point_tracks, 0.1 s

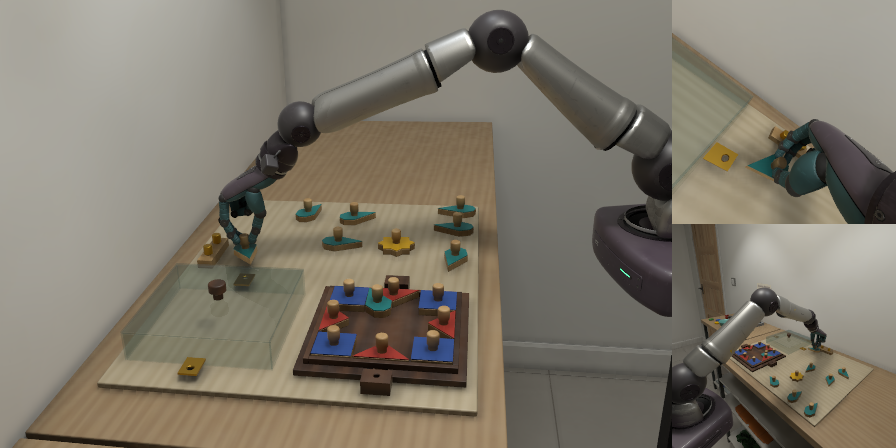R -166 22 1365, 4 92 40, -98 -4 20, 11, tips 15 33 124, 23 60 125, 6 58 125, -10 40 64, -21 39 58. Base. Camera 626, -4 -92 -40
0: (237.3, 172.6, 1.317)
1: (251.6, 235.3, 1.362)
2: (235.5, 234.6, 1.368)
3: (0.015, 0.033, 0.124)
4: (0.023, 0.060, 0.125)
5: (0.006, 0.058, 0.125)
6: (-0.010, 0.040, 0.064)
7: (-0.021, 0.039, 0.058)
base: (0.000, 0.000, 0.000)

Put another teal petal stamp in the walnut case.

0: (251.3, 158.5, 1.268)
1: (262.8, 224.0, 1.313)
2: (251.9, 223.5, 1.317)
3: (0.016, 0.039, 0.122)
4: (0.023, 0.056, 0.124)
5: (0.006, 0.054, 0.123)
6: (-0.010, 0.040, 0.061)
7: (-0.020, 0.039, 0.055)
